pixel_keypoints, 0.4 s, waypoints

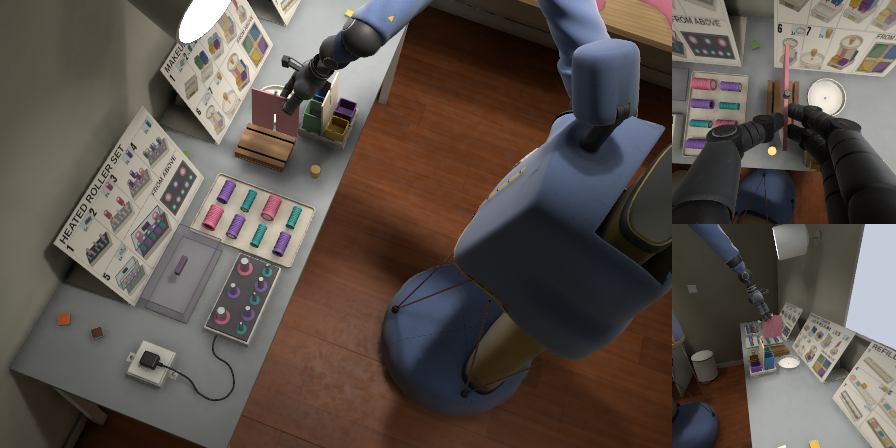R -124 -318 1734, -47 27 84, 32 -83 45, 0, tips 0 -10 175, 15 11 178, -15 11 177. Base. Camera 1680, 10 -45 -89

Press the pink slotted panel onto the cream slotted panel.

R517223476493260479496252479t500518490i500485494m500486494 B500500500
